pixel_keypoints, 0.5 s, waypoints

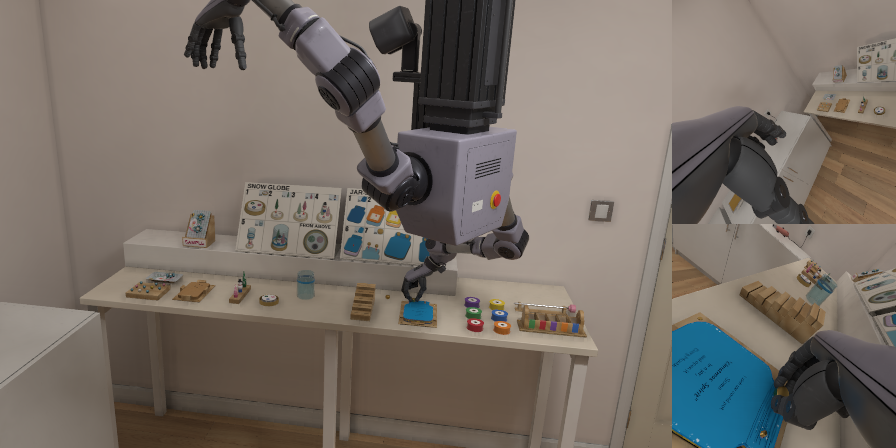R 296 282 2150, -1 96 28, -99 -5 13, 8, tips 15 37 123, 22 59 124, 5 60 125, -12 41 57, -27 39 52. L -235 -340 1197, -2 96 29, 74 21 -64, 96, tips 15 12 123, 26 -105 124, 5 -106 125, -16 -106 122, -40 -102 103. Base. Camera 1783, 2 -96 -29

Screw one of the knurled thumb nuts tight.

R578565500577611498575608503t502520492i499490496m500489495r500501498l500500499 L387169500406261500373258500 B500500500
